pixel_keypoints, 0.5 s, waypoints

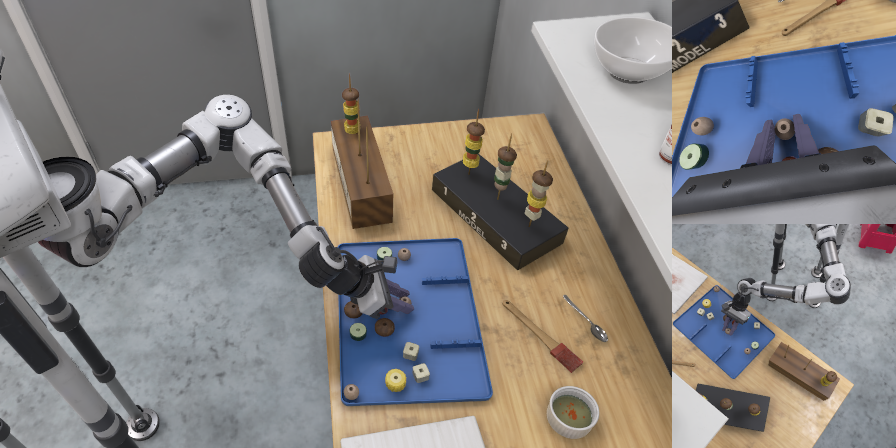R 138 155 1224, 73 36 57, 16 73 -67, 26. Base. Camera 1044, -5 -67 -74

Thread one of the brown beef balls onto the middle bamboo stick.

R525581496564597495569622498 B500500500
